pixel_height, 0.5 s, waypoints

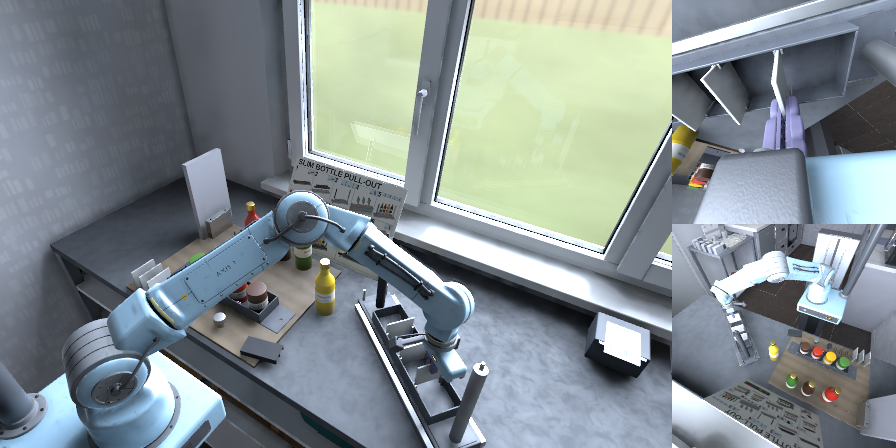R 223 765 530, 0 100 0, 32 1 -95, 2. Base. Camera 886, 1 58 81, 100 -1 0

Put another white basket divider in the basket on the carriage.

R431367111500500500498 B500500500
